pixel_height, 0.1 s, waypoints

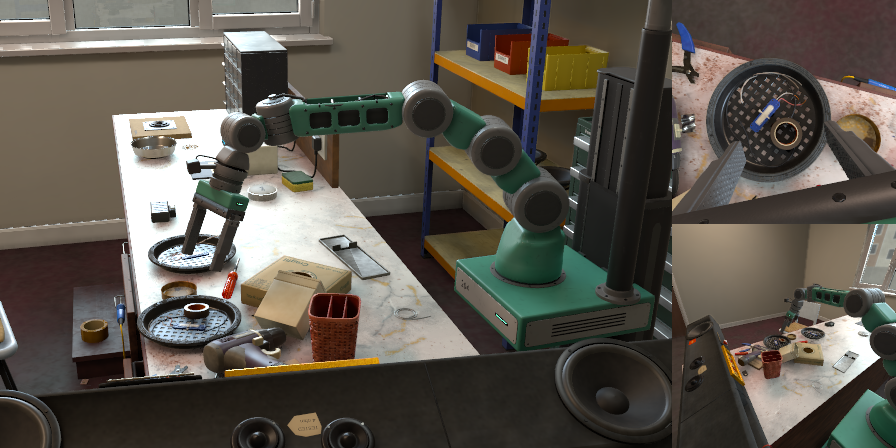R -259 698 1559, -31 92 -24, -69 -5 72, 85. Camera 830, 0 37 93, 100 -1 0

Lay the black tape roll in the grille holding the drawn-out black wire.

R201252140500500499525
